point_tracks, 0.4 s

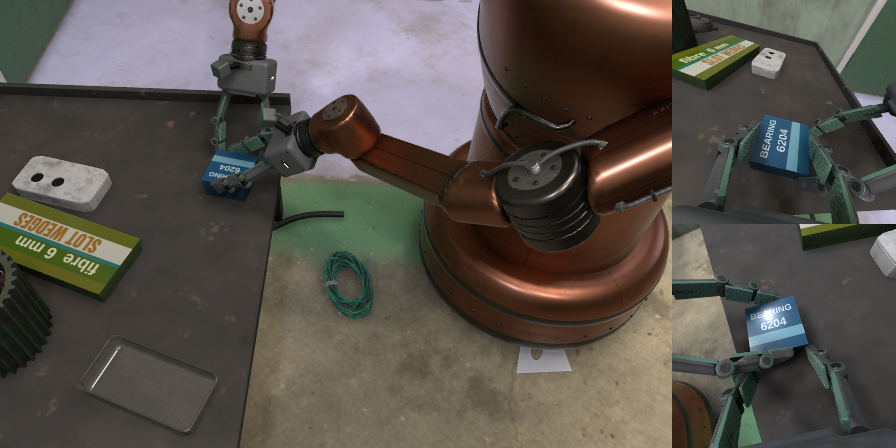R -181 -134 1165, -13 92 37, -97 -19 15, 75. L -191 -106 1111, -79 19 58, 25 -77 59, 80. Camera 861, 0 -61 -79
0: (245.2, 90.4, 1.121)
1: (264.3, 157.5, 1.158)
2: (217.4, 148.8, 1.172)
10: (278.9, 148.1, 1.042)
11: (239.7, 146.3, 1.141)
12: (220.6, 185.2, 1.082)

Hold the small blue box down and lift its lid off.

0: (245.2, 90.7, 1.121)
1: (263.8, 157.7, 1.158)
2: (218.0, 149.2, 1.172)
10: (289.9, 141.9, 1.013)
11: (248.4, 141.1, 1.111)
12: (229.7, 179.7, 1.053)
